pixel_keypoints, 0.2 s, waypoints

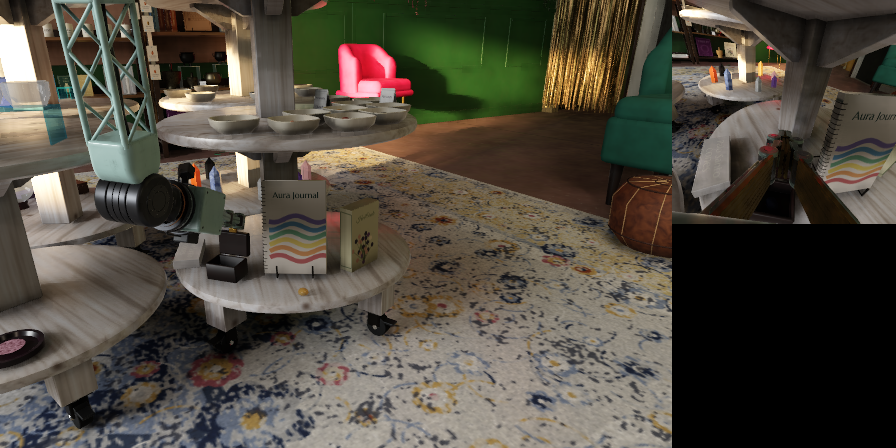R -226 -6 1036, 26 10 96, 96 9 -27, 0. Base. Camera 646, -1 -94 -35

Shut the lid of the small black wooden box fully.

R369488488394497489401498489 B500500500
